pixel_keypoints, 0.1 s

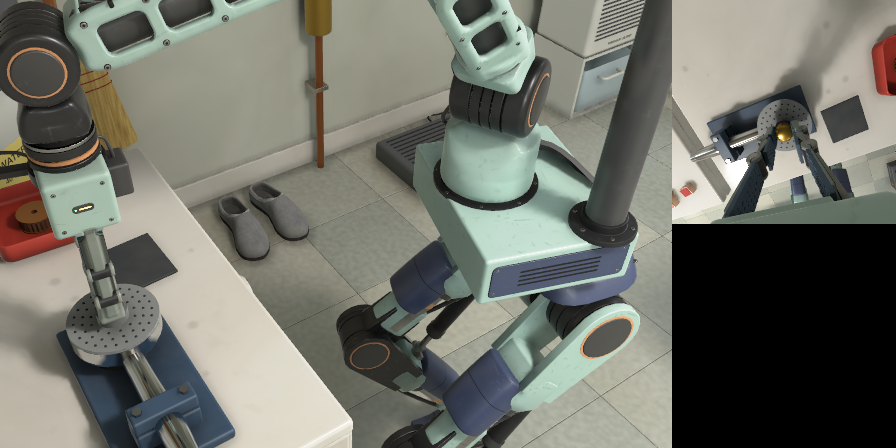R -245 73 795, 0 76 65, -44 -59 68, 26. Base. Camera 678, 0 -75 -66

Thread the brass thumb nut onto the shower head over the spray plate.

R246474501273612513269593491 B500500500
